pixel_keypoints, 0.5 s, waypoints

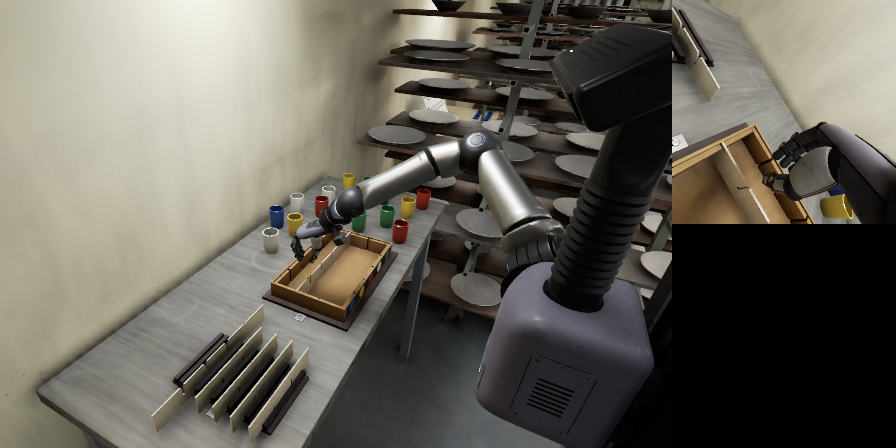R -76 86 1009, -9 84 53, -97 -20 16, 17, tips 13 24 105, 18 54 106, 3 54 105, -11 55 102. Base. Camera 696, 4 -86 -50

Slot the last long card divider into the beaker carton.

R408550325421620334402613337t500500500i500500500m500500500r500500500 B500500500
